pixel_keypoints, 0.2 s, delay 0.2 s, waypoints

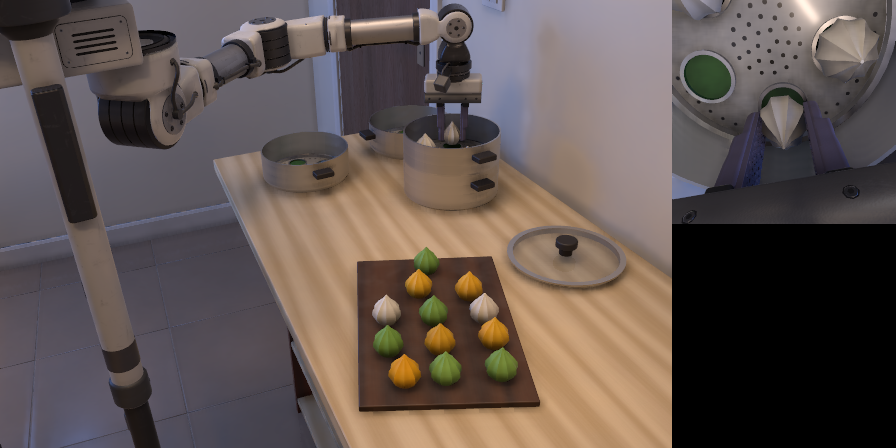R 239 -186 1427, 6 87 48, -98 -3 18, 32. Base. Camera 644, -6 -87 -48

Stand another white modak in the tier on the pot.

R615287503632372502597371505 B500500500
